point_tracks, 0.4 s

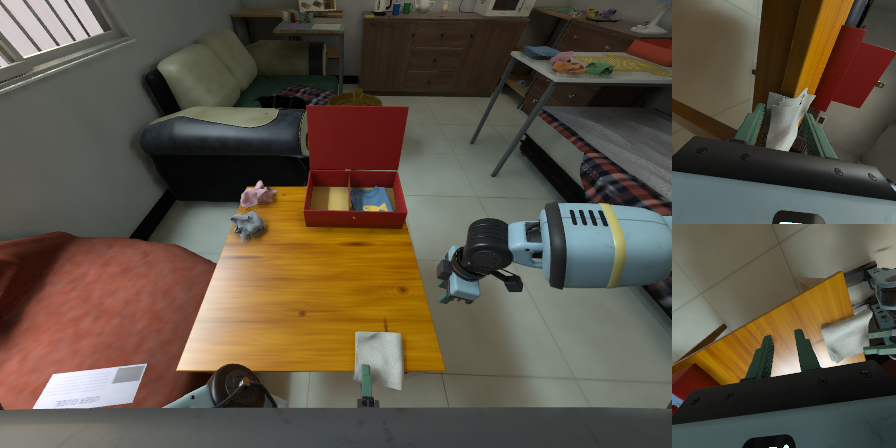R 270 170 561, -1 64 77, -27 73 -62, 30. L 74 391 571, 7 -47 88, 0 -88 -47, 52. Base. Head 0 50. Camera 1226, 0 -64 -77
0: (464.8, 267.2, 0.469)
1: (442.6, 281.9, 0.576)
2: (443.2, 300.3, 0.545)
10: (366.7, 438.2, 0.465)
11: (364.9, 368.1, 0.554)
12: (363.2, 384.1, 0.588)
base: (0.000, 0.000, 0.000)
head: (-0.001, 0.872)

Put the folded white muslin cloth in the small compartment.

0: (464.8, 267.2, 0.469)
1: (442.6, 281.8, 0.576)
2: (443.2, 300.3, 0.545)
10: (367.3, 441.6, 0.458)
11: (365.2, 370.7, 0.547)
12: (363.7, 384.0, 0.578)
